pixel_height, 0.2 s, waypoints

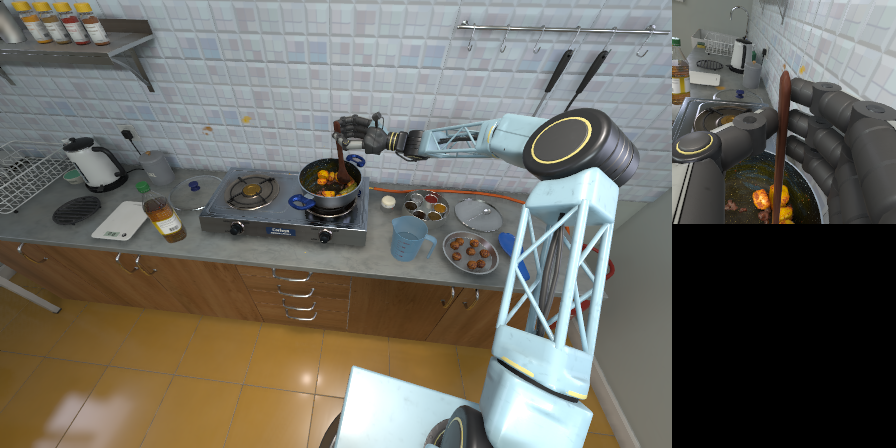R 13 471 866, -92 5 38, 37 -19 91, 1, tips 0 -15 175, 30 10 178, 0 10 178, -30 10 178. Base. Head 16 48. Camera 846, 0 74 67, 100 0 0

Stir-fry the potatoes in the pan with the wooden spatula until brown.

R339132376500500500499t500526488i500484492m500482491r500485493
